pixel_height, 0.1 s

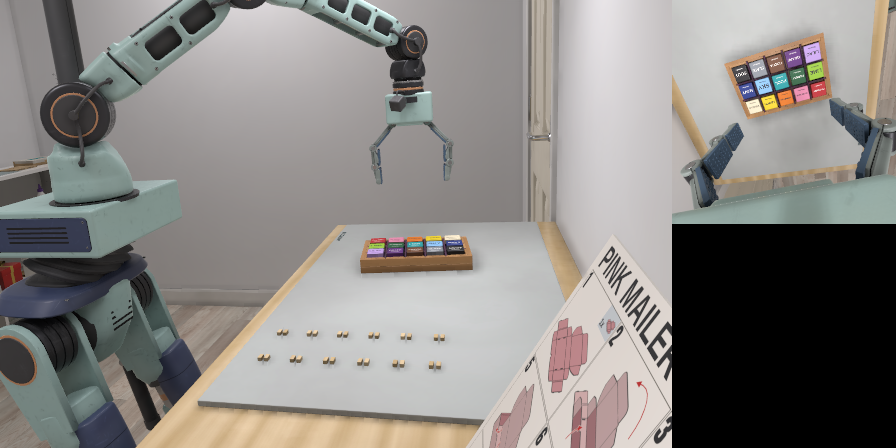R 148 221 1218, 0 100 -1, -99 0 14, 130. Base. Camera 401, -2 24 97, 100 8 0

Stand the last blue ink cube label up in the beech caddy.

done
